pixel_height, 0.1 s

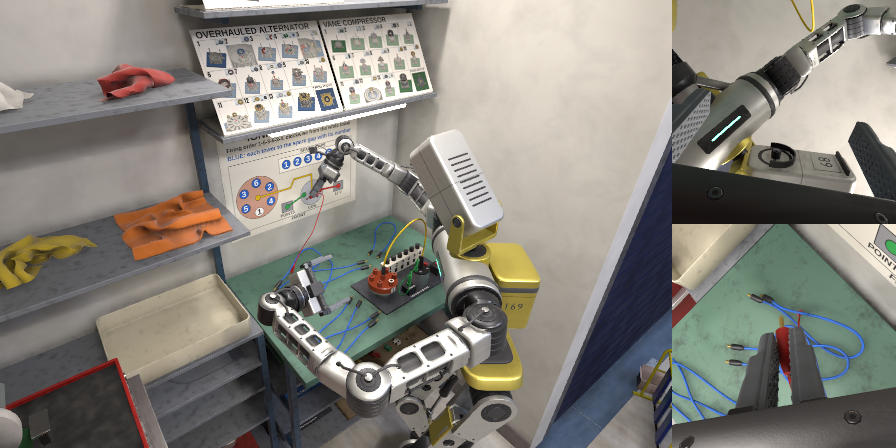R -87 698 1377, -55 82 -18, -12 14 98, 10. L -5 699 875, 72 13 68, -39 -74 55, 110. Base. Camera 1043, 0 52 86, 100 1 0

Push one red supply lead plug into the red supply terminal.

R315190350500501498490 L335278344 B500500500
